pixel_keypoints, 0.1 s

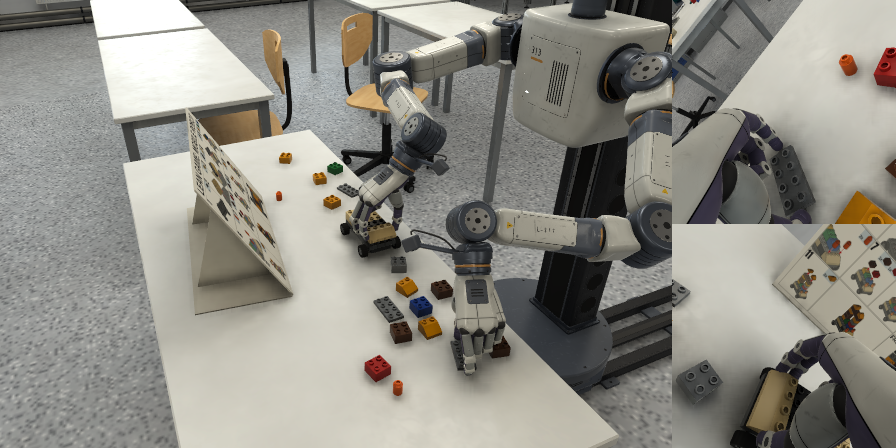R 94 11 1179, 3 85 53, -93 22 -31, 57, tips 15 10 124, 24 82 125, 7 83 125, -10 43 56, -22 41 51. L 217 219 931, 3 85 53, -1 -53 85, 44, tips 15 -6 120, 15 -88 121, 6 -44 74, -10 -40 66, -22 -39 60. Base. Camera 1455, -2 -85 -53

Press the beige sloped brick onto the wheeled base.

R542434501554502499529512503t503536492i498481497m499482496r500500500l501499501 L632608500i500500500m500500500r500500500l500500500 B500500500
